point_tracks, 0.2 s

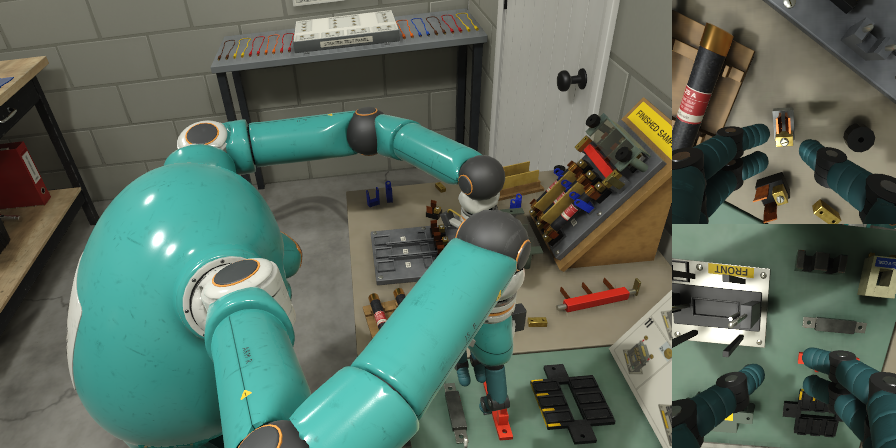R 183 209 700, 10 80 59, -17 -57 81, 28, tips 0 -23 145, 12 22 147, -12 22 147. L 257 113 1018, 10 80 59, 83 -39 39, 22, tips 0 20 146, 12 -19 147, -12 -19 146. Base. Camera 772, -11 -80 -59
0: (484.3, 321.4, 0.630)
1: (486.1, 402.9, 0.681)
2: (471.7, 372.5, 0.719)
3: (0.000, -0.023, 0.145)
4: (0.012, 0.022, 0.147)
5: (-0.012, 0.022, 0.147)
10: (476.8, 233.0, 0.947)
11: (481.7, 279.0, 1.026)
12: (465.1, 288.9, 1.010)
13: (0.000, 0.020, 0.146)
14: (0.012, -0.019, 0.147)
15: (-0.012, -0.019, 0.146)
base: (0.000, 0.000, 0.000)

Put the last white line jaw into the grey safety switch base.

0: (484.4, 321.5, 0.630)
1: (486.1, 403.0, 0.681)
2: (471.7, 372.6, 0.719)
10: (476.6, 234.7, 0.949)
11: (481.4, 280.6, 1.028)
12: (464.8, 290.5, 1.012)
